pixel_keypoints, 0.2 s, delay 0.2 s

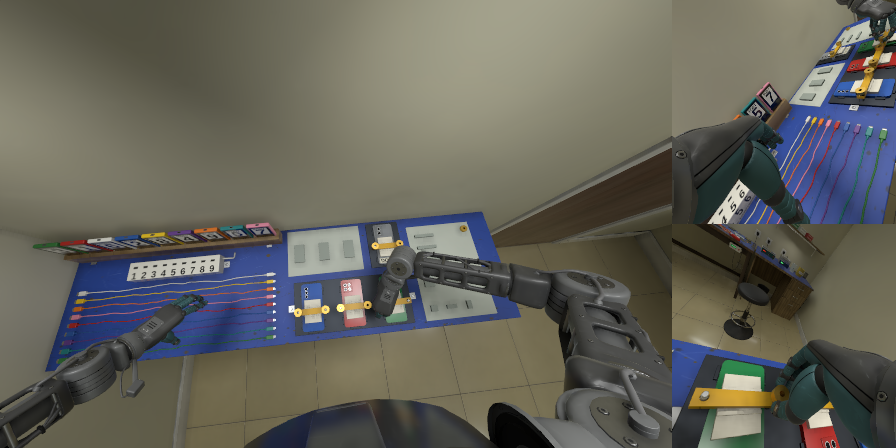R 159 272 766, 0 37 93, -36 87 -34, 19, tips 16 28 124, 23 63 126, 6 63 125, -10 43 56. L -423 283 650, 0 37 93, -44 84 -33, 96, tips 15 12 123, 21 -106 124, 4 -106 125, -13 -107 122. Base. Head -9 69. Camera 863, 0 -36 -93

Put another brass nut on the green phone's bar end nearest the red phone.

R553615506546612501544623508t500517495i498489496m500495498r500500500 L324646500 B500500500 E499500
